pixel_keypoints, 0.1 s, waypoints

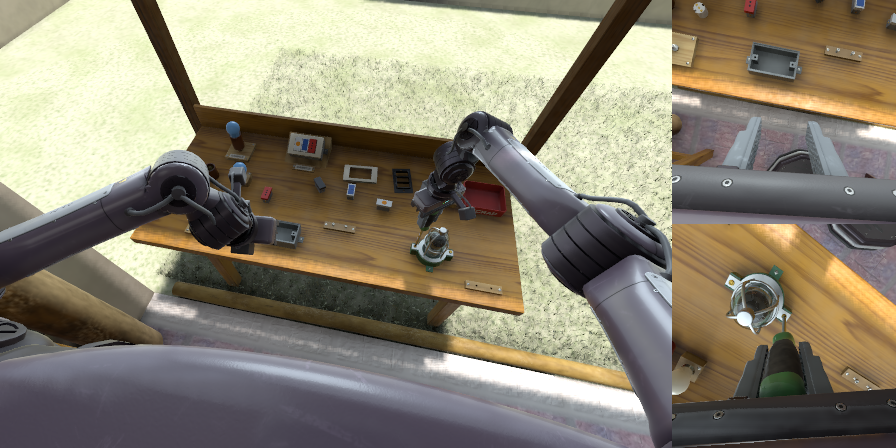R 234 -11 799, 0 53 85, -89 39 -25, 29. L -160 22 660, 4 13 99, 100 8 -5, 44. Base. Head 11 57. Camera 844, 0 -54 -84

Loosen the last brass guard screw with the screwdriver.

R603448505592489502588497506 L404503502438515502409511502 B500500500 E498500
